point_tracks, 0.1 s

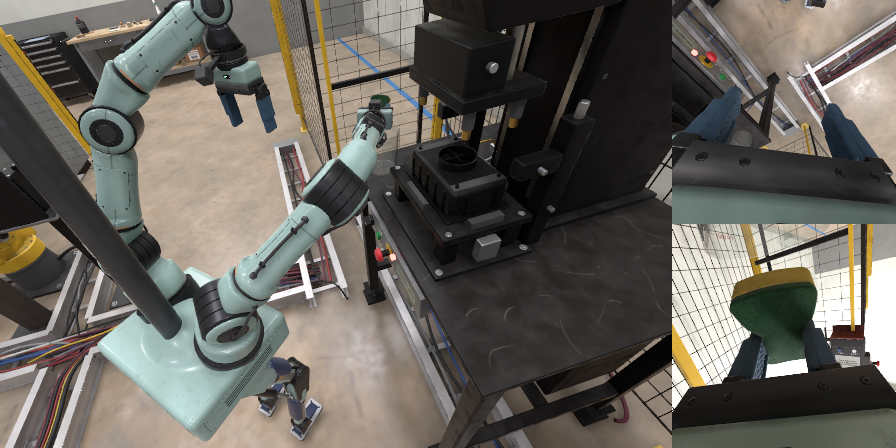R 132 -349 929, 24 -57 79, -97 -8 23, 40. L -187 -229 691, 14 71 69, -85 -27 45, 94. Camera 628, -14 -71 -69
0: (372.9, 119.9, 0.834)
1: (388.4, 107.9, 0.922)
2: (368.6, 108.0, 0.936)
10: (232.4, 64.5, 0.608)
11: (234.1, 118.5, 0.716)
12: (271.1, 124.5, 0.665)

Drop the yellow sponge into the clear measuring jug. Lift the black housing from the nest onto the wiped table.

0: (373.2, 121.7, 0.849)
1: (387.9, 107.7, 0.933)
2: (369.1, 108.2, 0.947)
10: (232.3, 64.6, 0.608)
11: (234.0, 118.5, 0.716)
12: (271.1, 124.6, 0.665)
